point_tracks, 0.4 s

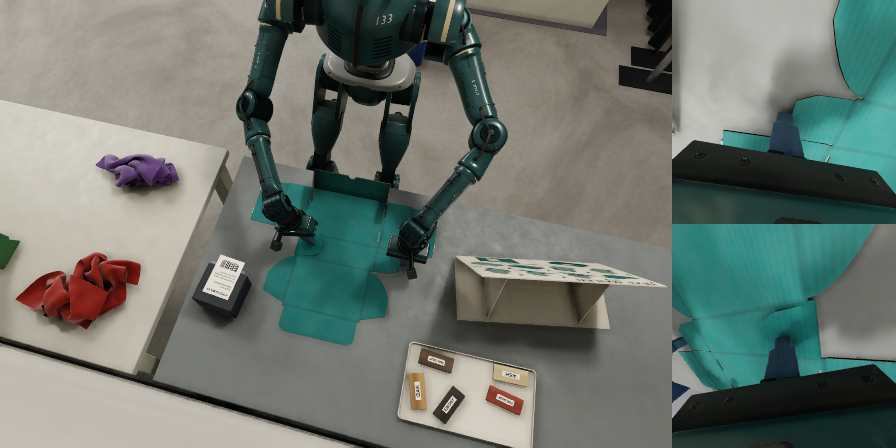R -76 50 1375, 38 47 80, -89 -3 45, 0. L 200 112 1351, 1 43 90, -97 -21 11, 0. Base. Camera 1289, -1 -42 -91
0: (291.3, 220.8, 1.280)
1: (312.5, 239.9, 1.371)
2: (306.7, 239.6, 1.380)
10: (408.3, 245.2, 1.243)
11: (399.4, 260.1, 1.352)
12: (406.1, 261.6, 1.350)
base: (0.000, 0.000, 0.000)

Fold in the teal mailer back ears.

0: (291.7, 222.0, 1.287)
1: (312.7, 240.9, 1.378)
2: (306.9, 240.6, 1.387)
10: (407.1, 244.2, 1.237)
11: (397.8, 259.1, 1.347)
12: (404.5, 260.6, 1.345)
